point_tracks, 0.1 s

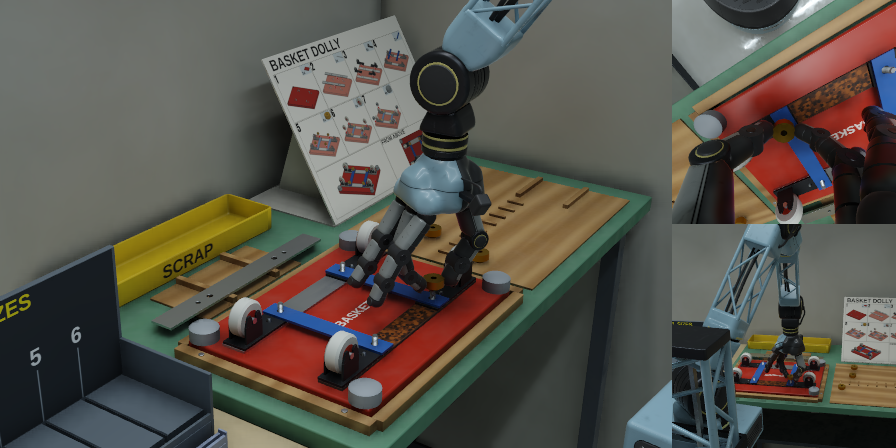R 135 69 1395, -3 92 39, -91 13 -38, 24, tips 0 -25 175, 30 103 173, 0 22 178, -30 103 174. Base. Camera 695, 1 -91 -40
0: (439.8, 191.8, 1.348)
1: (447.4, 271.0, 1.403)
2: (419.0, 275.8, 1.386)
3: (0.000, -0.025, 0.175)
4: (0.030, 0.103, 0.173)
5: (0.000, 0.022, 0.178)
6: (-0.030, 0.103, 0.174)
base: (0.000, 0.000, 0.000)

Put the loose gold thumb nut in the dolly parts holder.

0: (439.5, 192.0, 1.348)
1: (442.5, 272.0, 1.400)
2: (423.5, 275.2, 1.389)
3: (0.000, -0.014, 0.172)
4: (0.030, 0.098, 0.175)
5: (0.000, 0.004, 0.172)
6: (-0.030, 0.108, 0.171)
